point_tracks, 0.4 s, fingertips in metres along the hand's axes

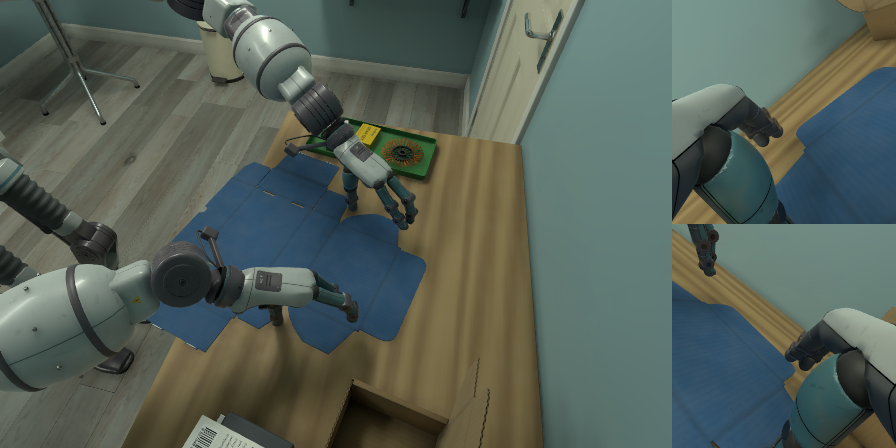R -43 162 751, 34 59 73, 94 -21 -27, 119, tips 21 -14 152, 30 130 154, 6 130 154. L 90 -25 901, 26 76 60, -73 -25 63, 119, tips 21 14 152, 30 -130 154, 6 -130 154. Base. Camera 1529, 0 -63 -78
0: (283.0, 279.7, 0.663)
1: (276.9, 317.9, 0.769)
2: (347.9, 306.3, 0.732)
3 thumb: (0.021, -0.014, 0.152)
4 index: (0.030, 0.130, 0.154)
5 middle: (0.006, 0.130, 0.154)
10: (364.7, 165.0, 0.829)
11: (352.3, 204.3, 0.945)
12: (403.2, 219.2, 0.857)
13 thumb: (0.021, 0.014, 0.152)
14 index: (0.030, -0.130, 0.154)
15 middle: (0.006, -0.130, 0.154)
base: (0.000, 0.000, 0.000)

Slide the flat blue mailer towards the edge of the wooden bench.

0: (282.9, 280.0, 0.664)
1: (277.2, 318.0, 0.770)
2: (348.0, 306.4, 0.733)
3 thumb: (0.022, -0.014, 0.152)
5 middle: (0.006, 0.130, 0.155)
10: (354.9, 162.8, 0.836)
11: (343.5, 202.1, 0.952)
12: (395.2, 214.6, 0.868)
